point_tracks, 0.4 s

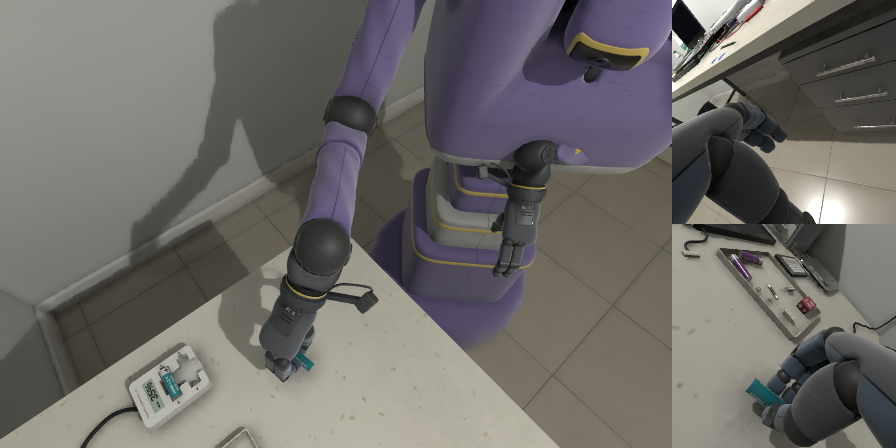R -62 201 562, 2 57 82, -63 65 -43, 7, tips 17 27 105, 26 50 106, 7 50 106. L 331 50 747, 2 57 82, 11 -82 56, 83, tips 17 11 104, 26 -92 107, 7 -92 107. Camera 1360, -2 -57 -82
0: (284.2, 327.8, 0.463)
1: (300.8, 347.0, 0.568)
2: (288.7, 361.4, 0.556)
3: (0.017, 0.027, 0.105)
4: (0.026, 0.050, 0.106)
5: (0.007, 0.050, 0.106)
10: (521.2, 212.8, 0.648)
11: (494.2, 226.9, 0.776)
12: (501.4, 270.2, 0.718)
13: (0.017, 0.011, 0.104)
14: (0.026, -0.092, 0.107)
15: (0.007, -0.092, 0.107)

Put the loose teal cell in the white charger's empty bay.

0: (282.6, 323.9, 0.451)
1: (298.2, 346.3, 0.553)
2: (289.2, 357.0, 0.545)
3: (0.020, 0.056, 0.091)
4: (0.026, 0.031, 0.095)
5: (0.007, 0.038, 0.101)
10: (521.2, 212.9, 0.648)
11: (494.2, 227.0, 0.776)
12: (501.4, 270.2, 0.718)
